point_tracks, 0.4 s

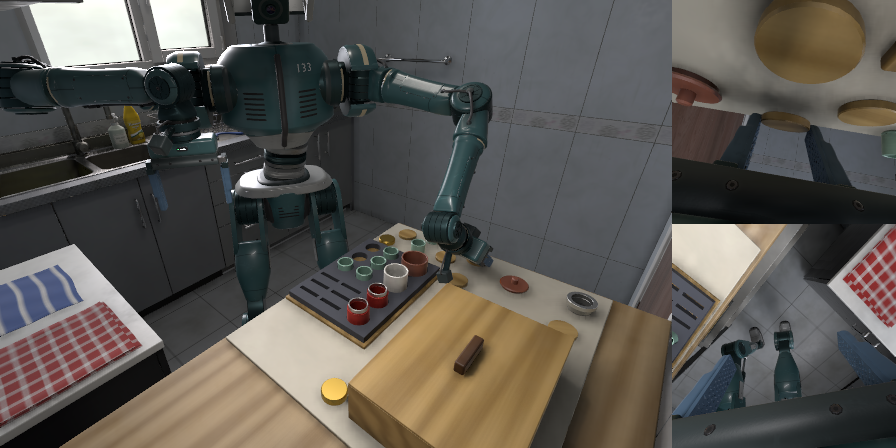R -269 -47 699, 2 88 48, -97 13 -18, 110. L 338 78 868, 62 34 71, -61 -37 70, 48. Base. Camera 534, -3 -88 -48
0: (181.4, 136.9, 0.642)
1: (230.1, 194.7, 0.711)
2: (159.6, 202.4, 0.687)
10: (457.4, 240.3, 0.783)
11: (463.9, 249.4, 0.892)
12: (489.2, 261.7, 0.844)
base: (0.000, 0.000, 0.000)

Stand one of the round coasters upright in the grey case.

0: (181.4, 136.8, 0.642)
1: (230.1, 194.6, 0.711)
2: (159.6, 202.3, 0.687)
10: (442.1, 211.1, 0.740)
11: (443.6, 237.5, 0.843)
12: (466.7, 247.6, 0.801)
